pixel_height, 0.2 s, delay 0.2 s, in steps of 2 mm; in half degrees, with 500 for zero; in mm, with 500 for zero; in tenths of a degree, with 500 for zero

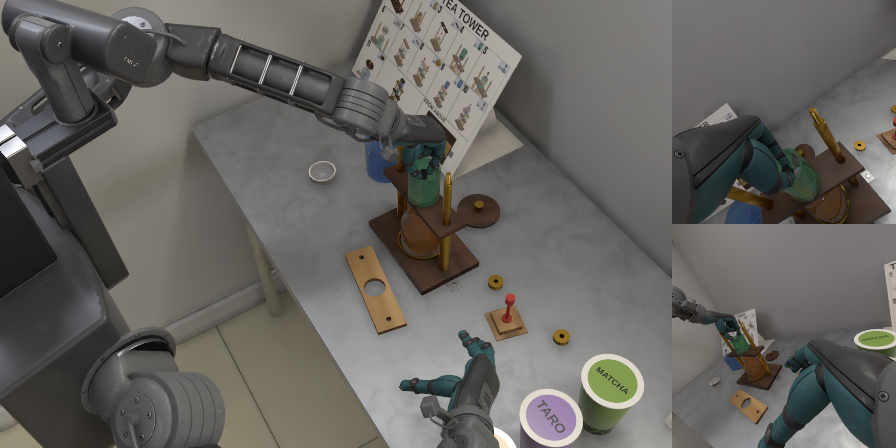R 68 1006 534, -50 57 65, 79 0 62, 96, tips 15 -12 123, 21 106 124, 4 106 125, -13 107 122. L 73 993 900, 1 100 0, -88 0 -48, 1, tips 15 -36 124, 16 -59 125, 7 -45 63, -10 -43 55. Base. Camera 2010, -6 78 62, 100 8 0

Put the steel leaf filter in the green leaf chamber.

R437361502500500500500 L422171507500500500503t500502500i500498500m500500501r500500500 B500500500
